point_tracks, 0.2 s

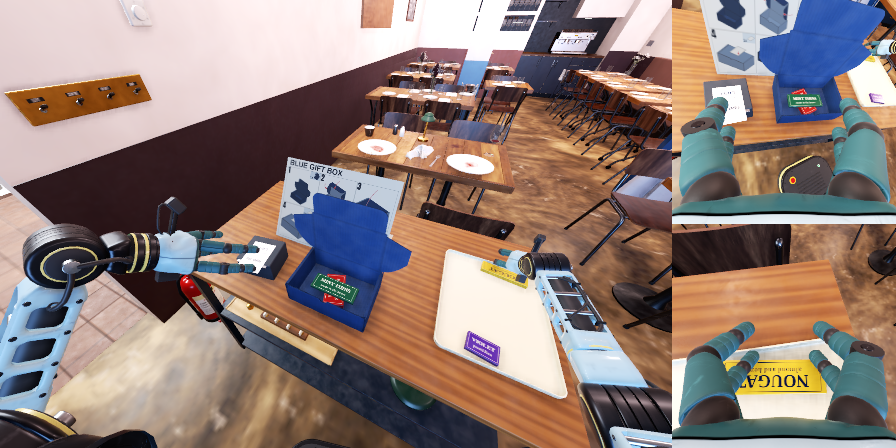R 579 129 727, 39 13 91, 84 36 -41, 60, tips 19 -38 131, 19 38 131, -19 38 131, -19 -38 131. L -217 54 466, 55 7 83, 81 19 -56, 112, tips 19 66 131, 19 -66 131, -19 -66 131, -19 66 131. Base. Camera 620, 0 -75 -66
0: (528.0, 264.0, 0.618)
1: (499.5, 257.4, 0.743)
2: (528.2, 268.2, 0.710)
3: (0.019, -0.038, 0.131)
4: (0.019, 0.038, 0.131)
5: (-0.019, 0.038, 0.131)
6: (-0.019, -0.038, 0.131)
10: (161.5, 251.1, 0.366)
11: (249.5, 257.9, 0.429)
12: (214.4, 241.5, 0.502)
13: (0.019, 0.066, 0.131)
14: (0.019, -0.066, 0.131)
15: (-0.019, -0.066, 0.131)
16: (-0.019, 0.066, 0.131)
base: (0.000, 0.000, 0.000)

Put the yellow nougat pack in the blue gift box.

0: (525.2, 269.4, 0.604)
1: (499.1, 262.9, 0.728)
2: (528.3, 275.9, 0.691)
10: (161.6, 251.0, 0.366)
11: (249.5, 257.9, 0.429)
12: (214.4, 241.5, 0.503)
